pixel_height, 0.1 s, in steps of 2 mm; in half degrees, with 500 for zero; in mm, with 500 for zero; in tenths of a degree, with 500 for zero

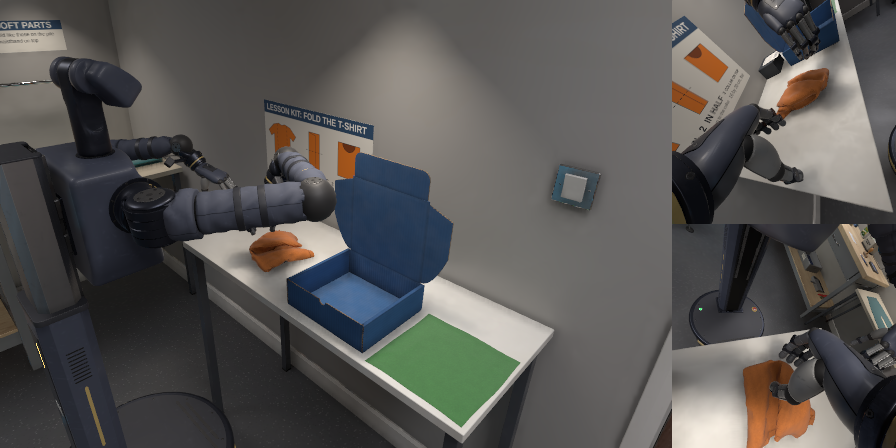R -206 596 1172, 13 99 1, -99 13 0, 40, tips 15 19 124, 21 74 125, 4 75 125, -13 75 122, -28 77 109. L -380 606 1377, 13 99 -5, -95 14 29, 78, tips 15 -2 125, 21 -94 126, 4 -95 125, -13 -94 121, -28 -97 106. Base. Camera 1549, 1 44 90, 100 -1 0

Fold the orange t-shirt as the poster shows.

R265227478499516504501t500500500i500500500m500500500r500500500l500500500 L223201472501502501499t500500499i500503499m500504500r500503500l500503501 B500500500
